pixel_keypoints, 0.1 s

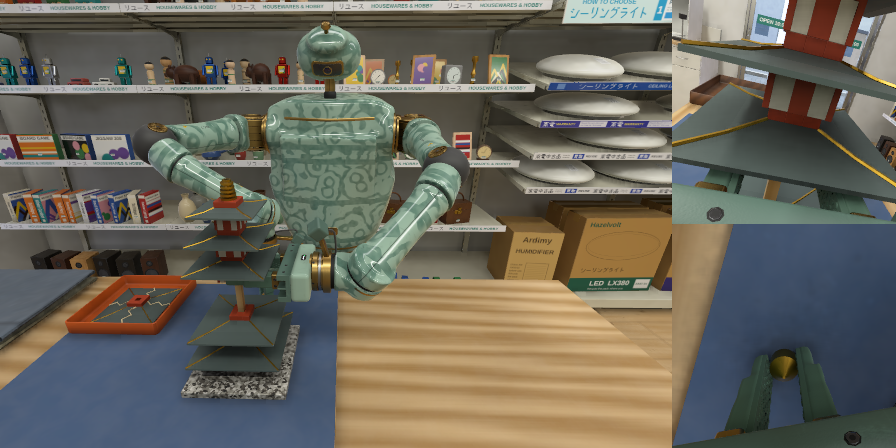R -167 169 764, 0 93 37, 57 30 -77, 21. L -158 75 521, -100 -1 3, 3 -36 93, 45. Base. Camera 459, 0 -93 -36

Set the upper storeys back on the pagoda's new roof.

R426536501428598497433608505 L476586516409571506399598526 B500500500
